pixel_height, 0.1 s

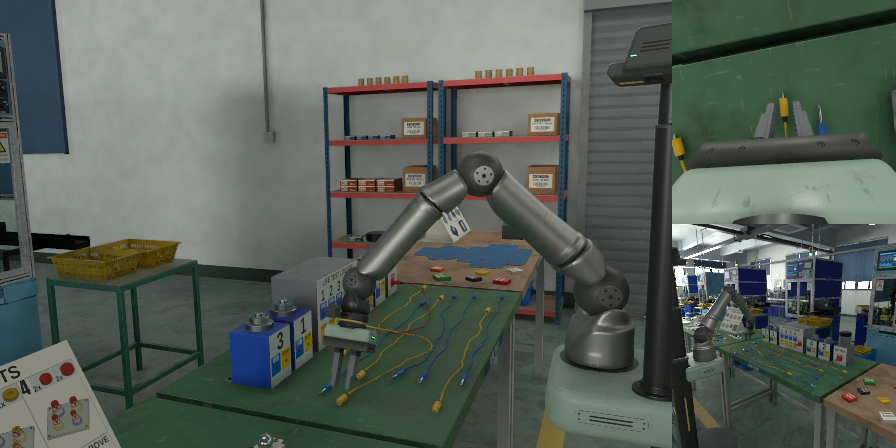R -1 543 1258, -20 91 -37, -87 0 48, 24. Base. Camera 587, 0 15 99, 100 3 0

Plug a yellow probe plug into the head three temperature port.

R342385036 B500500500
